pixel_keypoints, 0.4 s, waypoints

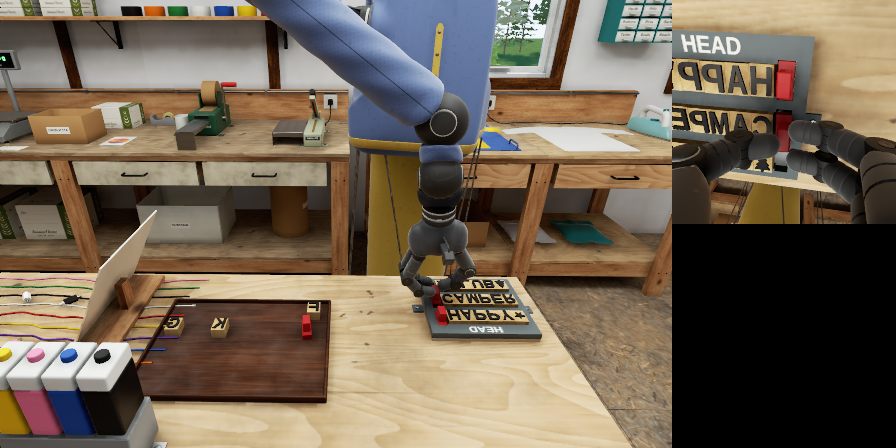R 207 135 855, 10 82 56, -99 8 7, 6, tips 0 -16 159, 15 13 161, -15 13 161. Base. Camera 554, 0 -90 -44

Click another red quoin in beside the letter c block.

R600525508603596498593598497t500512493i500490495m500490495 B500500500
